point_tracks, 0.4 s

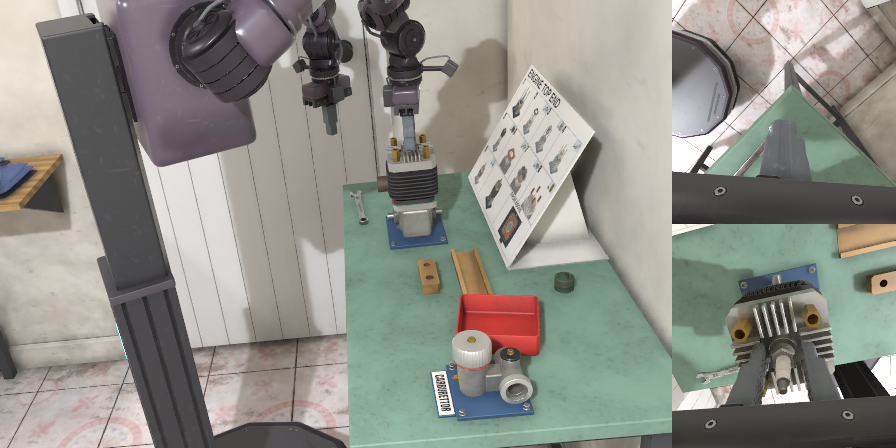R 148 -168 1448, 11 88 47, -12 48 -87, 31. L -10 -225 1718, 11 88 47, 77 -37 51, 0. Base. Camera 755, -11 -88 -47
0: (404.8, 81.1, 1.392)
1: (409.3, 134.4, 1.470)
2: (408.5, 143.9, 1.426)
10: (324.6, 79.5, 1.662)
11: (333.9, 127.0, 1.724)
12: (327.4, 129.6, 1.713)
base: (0.000, 0.000, 0.000)

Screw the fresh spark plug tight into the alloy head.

0: (404.6, 81.2, 1.392)
1: (409.5, 137.3, 1.456)
2: (407.8, 141.1, 1.440)
10: (324.5, 79.5, 1.662)
11: (333.8, 127.0, 1.724)
12: (327.2, 129.6, 1.713)
